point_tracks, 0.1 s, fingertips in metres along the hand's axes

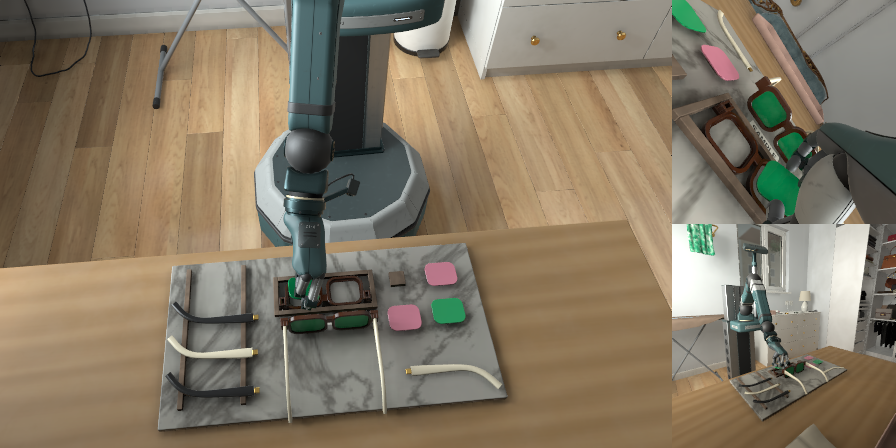R -56 111 928, -22 71 67, 14 70 -70, 24, tips 17 20 106, 16 74 107, 6 44 65. Base. Camera 846, 0 -58 -81
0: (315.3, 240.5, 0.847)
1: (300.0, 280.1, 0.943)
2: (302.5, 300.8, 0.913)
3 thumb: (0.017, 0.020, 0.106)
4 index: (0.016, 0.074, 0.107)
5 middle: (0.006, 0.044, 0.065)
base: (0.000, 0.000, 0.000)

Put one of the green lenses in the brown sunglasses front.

0: (316.5, 242.2, 0.849)
1: (301.0, 285.0, 0.940)
2: (302.8, 298.7, 0.920)
3 thumb: (0.017, 0.023, 0.105)
4 index: (0.017, 0.071, 0.107)
